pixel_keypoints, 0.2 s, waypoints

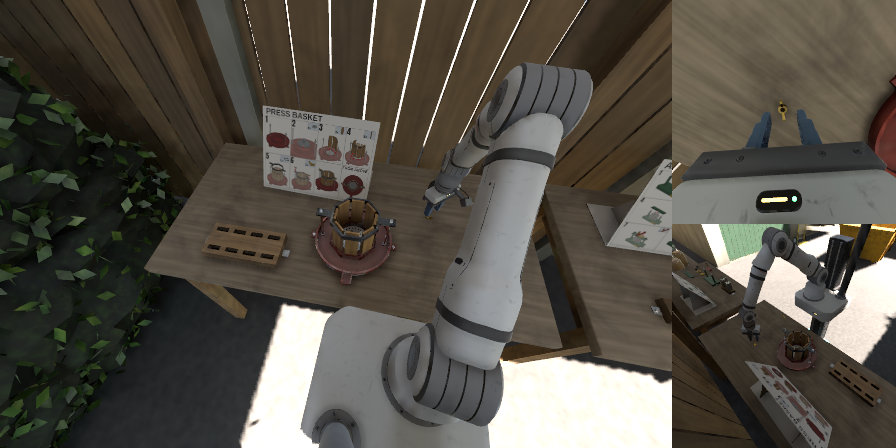R 344 -50 909, 0 55 84, -85 43 -28, 37. Base. Camera 784, 0 -55 -83

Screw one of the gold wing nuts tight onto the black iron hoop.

R604447518
